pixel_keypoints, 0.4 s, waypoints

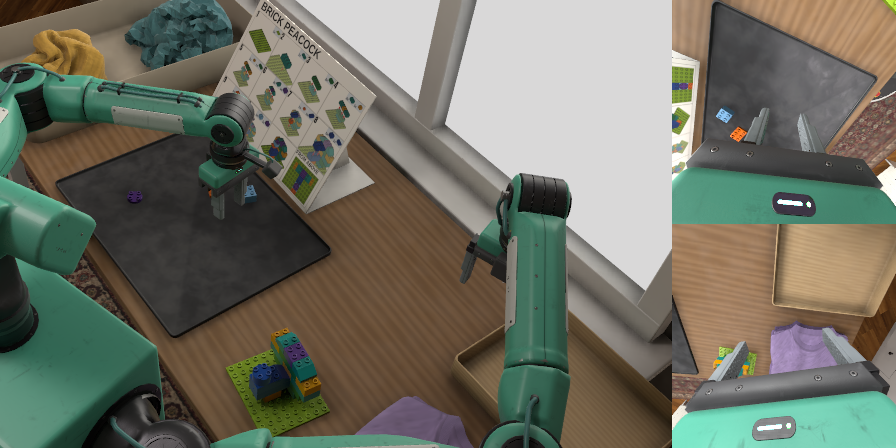R 257 111 1236, -10 68 72, 81 48 -34, 110. L -202 -36 1488, -10 68 72, -64 51 -57, 43. Camera 1225, 10 -68 -73

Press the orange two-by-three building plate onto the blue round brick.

R682528500626572500698635500 L381366589367438590397427579
